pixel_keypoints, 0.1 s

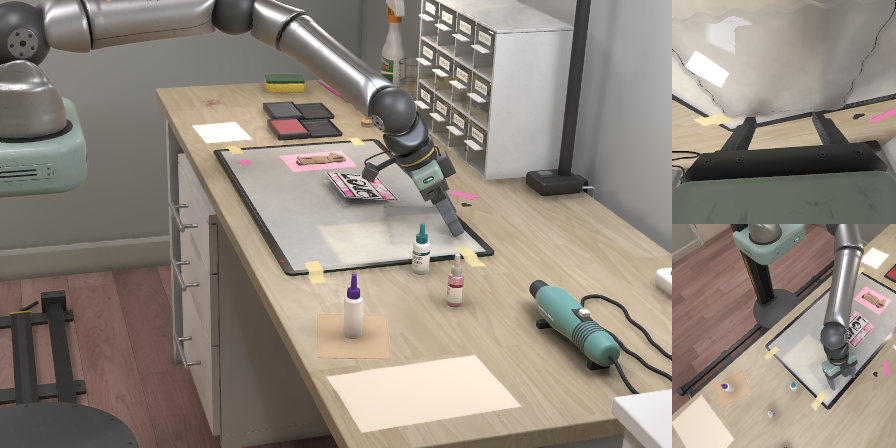R 202 -10 1947, 48 80 36, -4 -38 92, 80. Camera 742, 2 -93 -38

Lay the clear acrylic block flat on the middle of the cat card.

R567408498603508499594475499
